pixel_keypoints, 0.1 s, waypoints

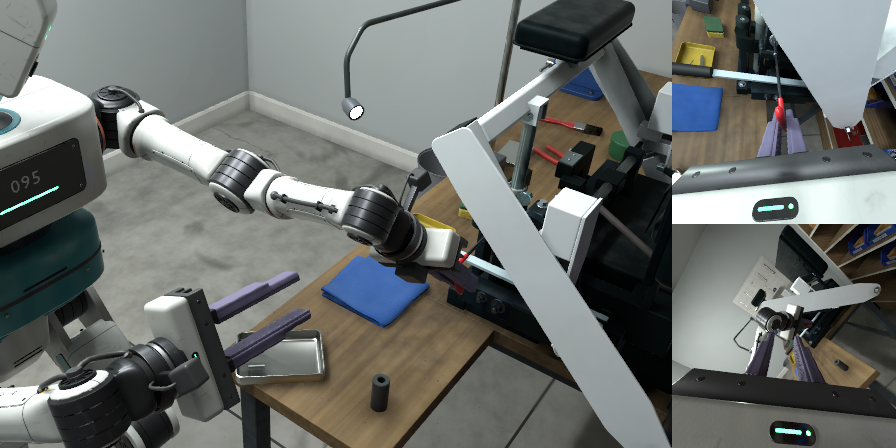R -52 86 835, 68 -34 65, 28 94 20, 36. L 197 89 1107, 60 38 71, 76 3 -65, 10. Camera 1632, 4 -82 -57

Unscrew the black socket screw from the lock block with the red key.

R374677500449576500461642500 L581544509637583498626586494
